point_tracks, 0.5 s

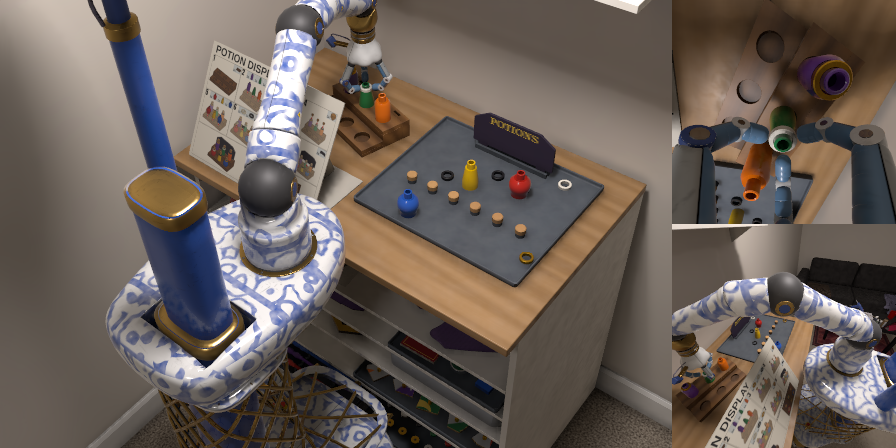R 77 -347 2174, 8 69 72, 84 -43 32, 34, tips 0 -26 132, 22 11 132, -22 12 132. Base. Camera 1409, -7 -70 -71
0: (362.8, 46.4, 2.088)
1: (356.4, 90.2, 2.166)
2: (374.2, 82.0, 2.183)
3: (0.000, -0.026, 0.132)
4: (0.022, 0.011, 0.132)
5: (-0.022, 0.012, 0.132)
base: (0.000, 0.000, 0.000)

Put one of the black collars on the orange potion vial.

0: (381.2, 46.0, 2.021)
1: (374.1, 92.6, 2.095)
2: (391.6, 81.7, 2.120)
3: (0.000, -0.028, 0.133)
4: (0.024, 0.013, 0.132)
5: (-0.024, 0.013, 0.132)
